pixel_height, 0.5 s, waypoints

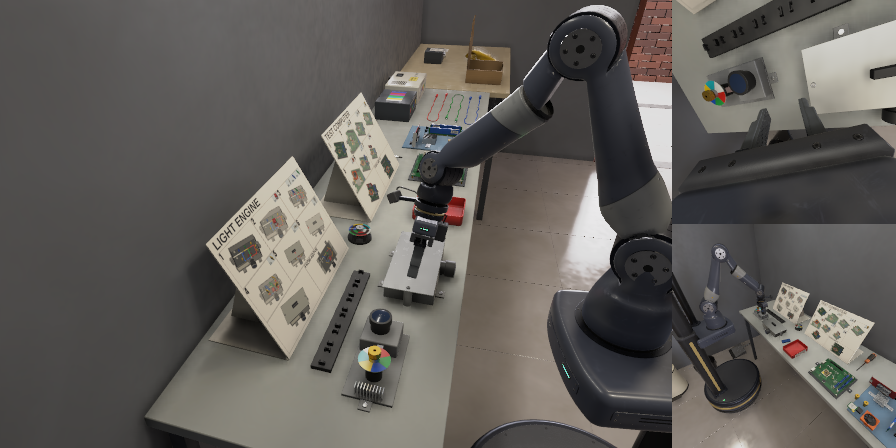R 158 637 833, -21 95 -23, 25 28 93, 43. Base. Camera 771, -1 53 85, 100 2 0

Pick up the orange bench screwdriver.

R413267134 B497468500
